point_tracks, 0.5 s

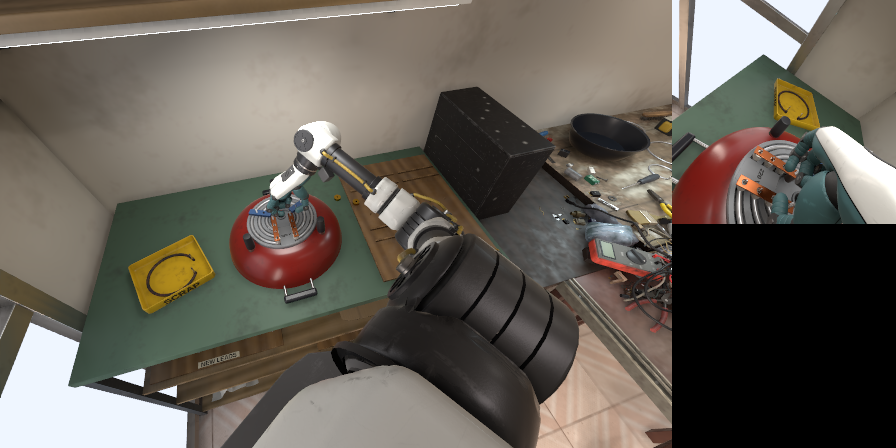R -122 -26 748, 3 70 71, -96 21 -17, 14, tips 17 27 106, 17 68 107, 6 43 74, -10 40 66, -21 40 59. Base. Head -51 51. Camera 732, 0 -63 -78
0: (282.5, 176.8, 0.662)
1: (295.9, 212.2, 0.751)
2: (283.3, 214.8, 0.745)
3: (0.017, 0.027, 0.106)
4: (0.017, 0.068, 0.107)
5: (0.006, 0.043, 0.074)
6: (-0.010, 0.040, 0.066)
7: (-0.021, 0.040, 0.059)
base: (0.000, 0.000, 0.000)
head: (-0.890, 0.888)

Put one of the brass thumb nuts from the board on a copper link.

0: (282.0, 175.7, 0.660)
1: (296.9, 211.1, 0.749)
2: (281.6, 214.3, 0.742)
3: (0.018, 0.021, 0.115)
4: (0.016, 0.076, 0.118)
5: (0.006, 0.044, 0.086)
6: (-0.010, 0.040, 0.065)
7: (-0.021, 0.039, 0.060)
